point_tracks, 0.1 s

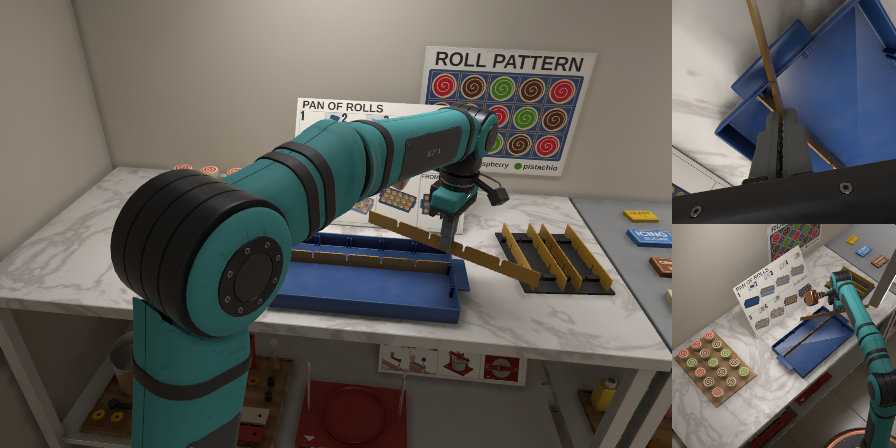R 216 33 913, -3 85 52, -59 40 -70, 2. Base. Camera 599, 2 -85 -52
0: (456.2, 184.6, 0.851)
1: (448.3, 237.4, 0.921)
2: (443.5, 242.2, 0.906)
base: (0.000, 0.000, 0.000)

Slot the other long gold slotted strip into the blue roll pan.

0: (425.2, 186.5, 0.840)
1: (418.0, 239.6, 0.911)
2: (414.9, 244.7, 0.895)
